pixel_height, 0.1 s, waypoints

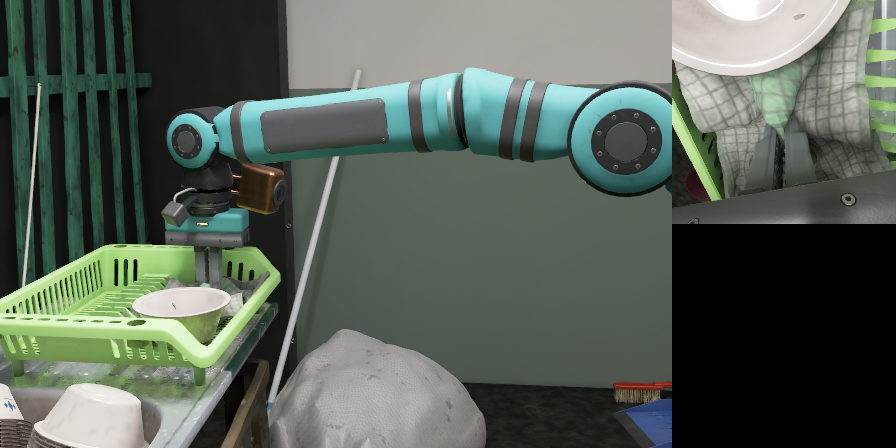R -190 316 1036, -2 100 2, -99 -3 12, 5. Camera 371, 0 21 98, 100 2 0

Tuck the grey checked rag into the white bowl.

R208264094500500500499
